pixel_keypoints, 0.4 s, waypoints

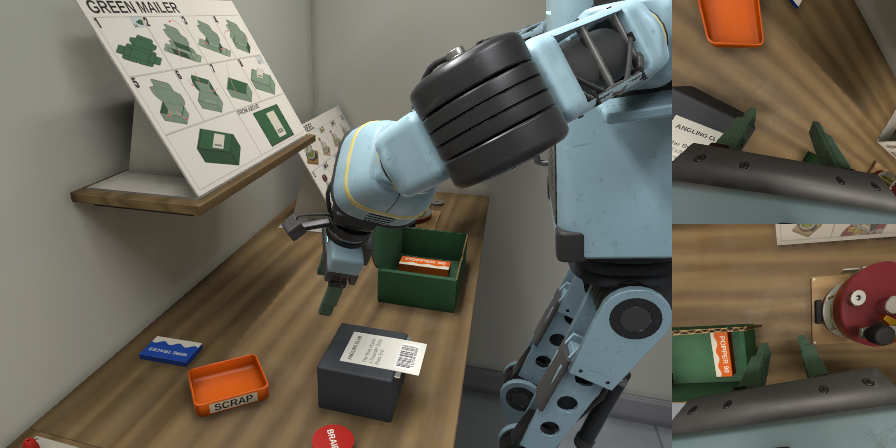R 206 -75 1245, -23 87 44, 15 -41 90, 40. L -17 103 835, -27 73 63, -5 -66 75, 75. Base. Camera 1286, -2 -93 -38

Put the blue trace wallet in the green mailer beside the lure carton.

R599383500 L429569530410613520388675499 B500500500
